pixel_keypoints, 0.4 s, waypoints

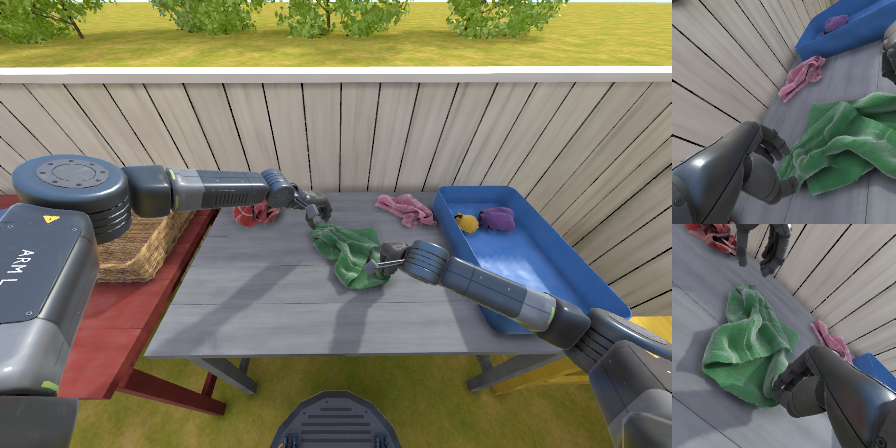R 144 133 647, 0 68 73, -14 -73 67, 0, tips 15 39 124, 22 52 126, 4 51 125, -13 47 121, -28 49 109. L -52 -7 711, 5 66 75, -67 58 -47, 32, tips 15 -24 124, 21 -70 125, 4 -71 125, -12 -71 122, -28 -73 109. Base. Head 0 43. Camera 1387, 0 -70 -71

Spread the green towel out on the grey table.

R547529500542571500540562500t504532482i497479490m501490494r500500500l500501500 L479452500476503497489487503t500500500i500500500m500501500r500500500l500500500 B500479500
